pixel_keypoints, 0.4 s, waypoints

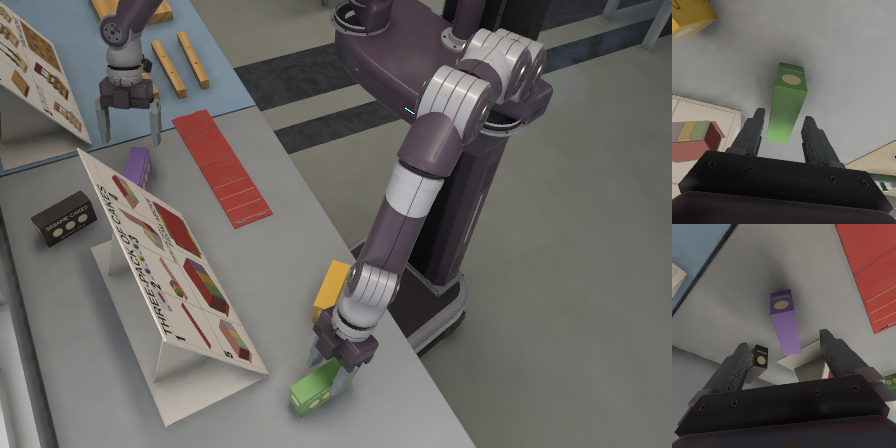R -430 -181 1302, -7 87 49, 100 6 5, 94. L -15 249 1036, -31 74 60, 61 64 -47, 52. Base. Camera 1888, 6 -63 -78

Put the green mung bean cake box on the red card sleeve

R291288500269369500323374500 L509662511500756508472704510 B500499500
